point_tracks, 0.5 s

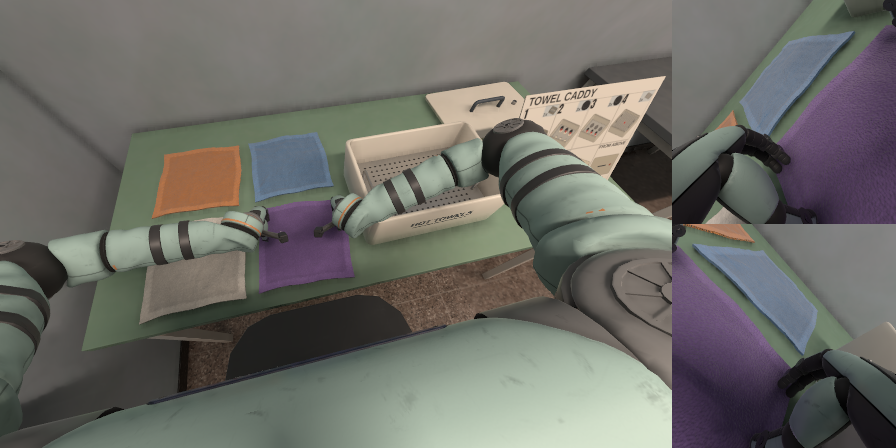R 4 -17 684, -2 47 88, -18 -87 46, 50, tips 13 8 105, 18 71 105, 3 71 106. L -197 13 665, -2 47 88, 18 87 -46, 50, tips 13 -8 104, 18 -70 105, 3 -71 105. Base. Camera 1403, 2 -47 -88
0: (337.7, 193.0, 0.578)
1: (338.7, 227.8, 0.668)
2: (334.4, 206.9, 0.700)
3: (0.013, 0.008, 0.105)
4: (0.018, 0.071, 0.105)
5: (0.003, 0.071, 0.106)
10: (252.7, 204.6, 0.559)
11: (265.5, 238.8, 0.649)
12: (264.4, 216.8, 0.681)
13: (0.013, -0.008, 0.104)
14: (0.018, -0.070, 0.105)
15: (0.003, -0.071, 0.105)
base: (0.000, 0.000, 0.000)

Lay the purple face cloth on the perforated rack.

0: (337.8, 193.5, 0.580)
1: (338.9, 228.1, 0.670)
2: (334.5, 207.3, 0.702)
5: (0.003, 0.071, 0.105)
10: (253.1, 205.3, 0.561)
11: (265.8, 239.2, 0.651)
12: (264.8, 217.3, 0.683)
